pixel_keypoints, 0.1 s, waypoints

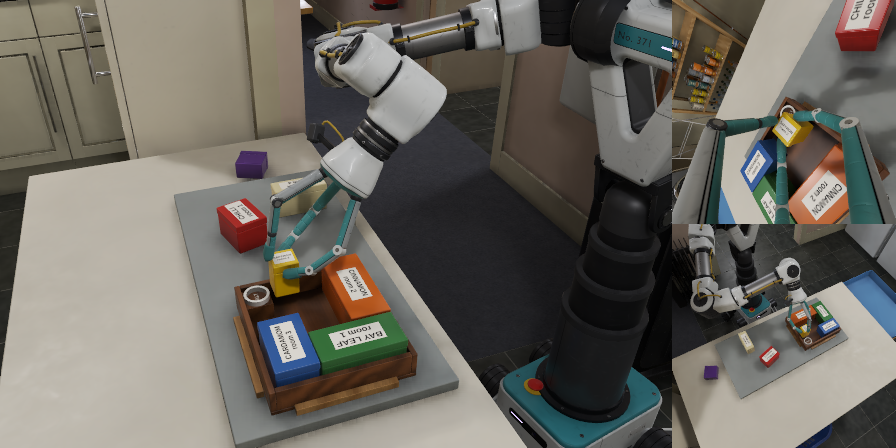R -80 51 888, -61 75 24, 72 40 57, 32, tips 0 -18 197, 23 10 199, -23 9 199. Base. Camera 645, -1 -83 -55

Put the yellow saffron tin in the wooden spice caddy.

R492486522433572526452586516t500500500i490497497m511498497 B500500500
